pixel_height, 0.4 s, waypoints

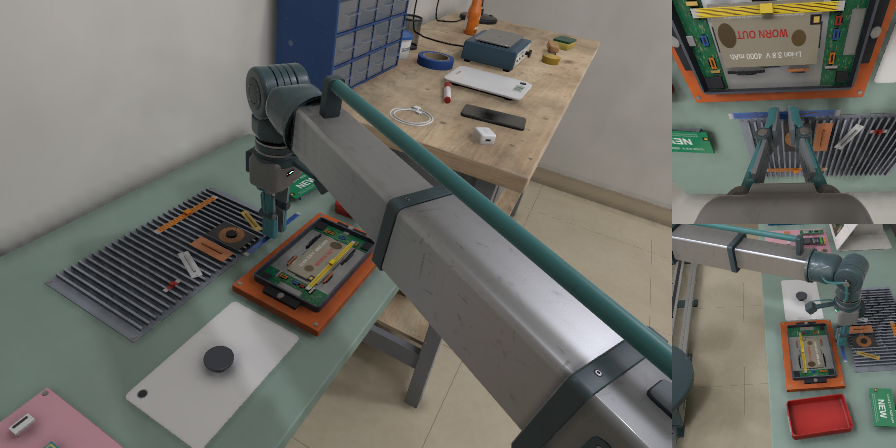R -55 457 615, 0 100 0, -51 0 -86, 11. Camera 509, 6 58 81, 99 -10 0

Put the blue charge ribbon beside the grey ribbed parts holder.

R215204051500500500495
